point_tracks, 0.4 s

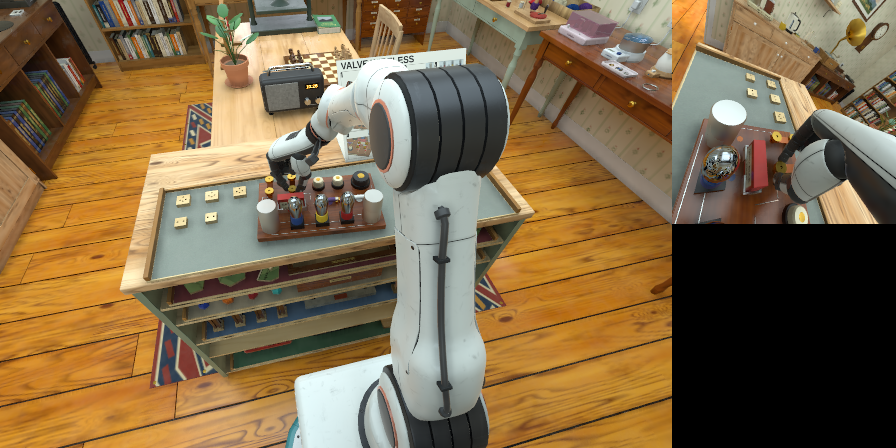R -123 -103 876, 0 63 77, -92 -31 25, 6, tips 18 48 176, 22 86 177, 9 64 89, -15 61 79, -31 59 72. Base. Camera 673, 0 -63 -77
0: (286.2, 151.7, 0.783)
1: (295.4, 187.6, 0.873)
2: (287.3, 185.1, 0.879)
3: (0.018, 0.048, 0.176)
4: (0.022, 0.086, 0.177)
5: (0.009, 0.064, 0.089)
6: (-0.015, 0.061, 0.079)
7: (-0.031, 0.059, 0.072)
base: (0.000, 0.000, 0.000)

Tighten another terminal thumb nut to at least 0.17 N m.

0: (286.3, 151.7, 0.783)
1: (295.6, 187.6, 0.873)
2: (287.3, 184.9, 0.879)
3: (0.018, 0.046, 0.176)
4: (0.022, 0.087, 0.177)
5: (0.009, 0.063, 0.089)
7: (-0.031, 0.059, 0.073)
